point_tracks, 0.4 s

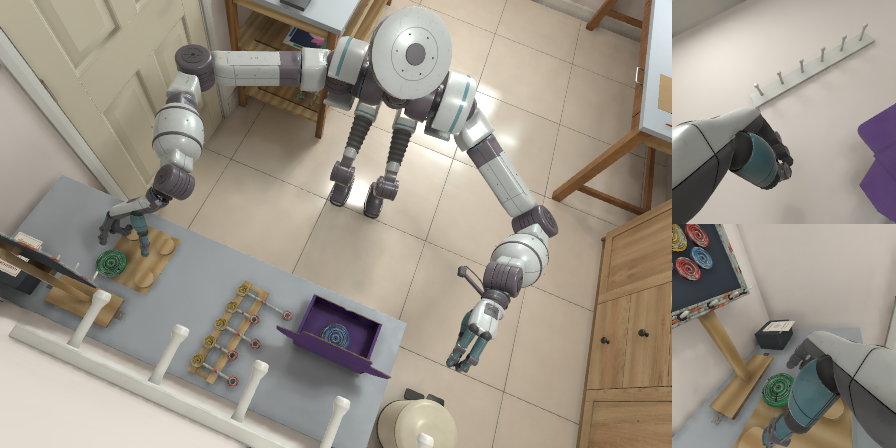R -618 62 1210, -25 91 34, -96 -26 -1, 72, tips 21 -5 153, 21 120 155, 9 55 93. L 284 325 989, -51 85 10, 15 -3 99, 0, tips 20 -50 153, 30 -65 155, 6 -64 154. Base. Camera 1285, 12 -39 -91
0: (126.3, 206.2, 1.169)
1: (138.2, 248.3, 1.210)
2: (107.7, 240.0, 1.209)
3: (0.021, -0.005, 0.153)
4: (0.021, 0.120, 0.155)
5: (0.009, 0.055, 0.093)
10: (481.9, 317.5, 0.976)
11: (453.8, 357.9, 0.998)
12: (454.9, 360.9, 0.979)
13: (0.020, -0.050, 0.153)
14: (0.030, -0.065, 0.155)
15: (0.006, -0.064, 0.154)
base: (0.000, 0.000, 0.000)

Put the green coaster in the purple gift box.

0: (115.2, 203.8, 1.183)
1: (126.4, 245.7, 1.223)
2: (96.4, 237.1, 1.222)
3: (0.021, -0.004, 0.154)
4: (0.021, 0.119, 0.155)
10: (482.0, 317.4, 0.976)
11: (453.9, 357.8, 0.998)
12: (455.0, 360.8, 0.979)
13: (0.021, -0.051, 0.152)
14: (0.030, -0.062, 0.154)
15: (0.006, -0.063, 0.154)
